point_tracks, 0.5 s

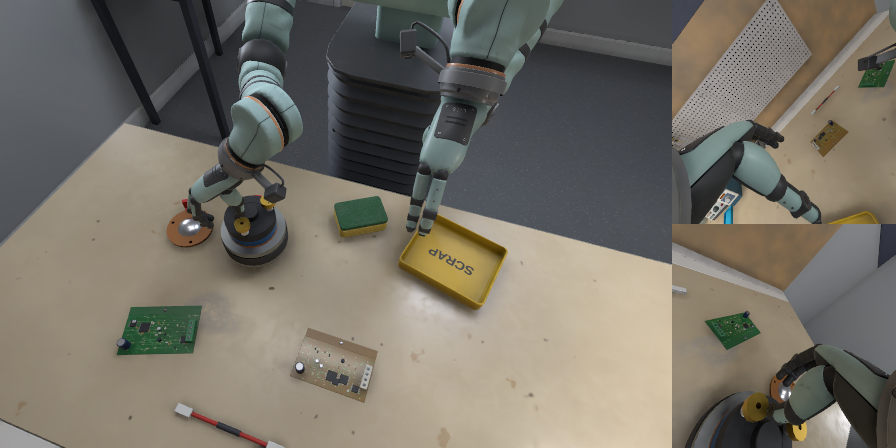R -184 -8 596, -1 57 82, -99 12 -10, 32, tips 10 16 105, 18 61 106, 4 61 105. L 107 -37 443, -2 57 82, 32 -78 54, 81, tips 13 10 103, 18 -89 104, 3 -90 105. Base. Camera 1353, 2 -57 -82
0: (200.5, 166.6, 0.498)
1: (238.0, 216.0, 0.599)
2: (205.3, 219.9, 0.594)
3: (0.010, 0.016, 0.105)
4: (0.018, 0.061, 0.106)
5: (0.004, 0.061, 0.105)
10: (450.6, 111.3, 0.345)
11: (430.6, 163.8, 0.471)
12: (415.1, 225.1, 0.416)
13: (0.013, 0.010, 0.103)
14: (0.018, -0.089, 0.104)
15: (0.003, -0.090, 0.105)
base: (0.000, 0.000, 0.000)

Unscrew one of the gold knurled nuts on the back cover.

0: (198.6, 176.7, 0.487)
1: (236.1, 225.4, 0.588)
2: (204.7, 229.2, 0.583)
3: (0.015, 0.019, 0.104)
5: (0.003, 0.061, 0.105)
10: (449.8, 112.2, 0.345)
11: (430.1, 164.4, 0.471)
12: (414.5, 225.8, 0.416)
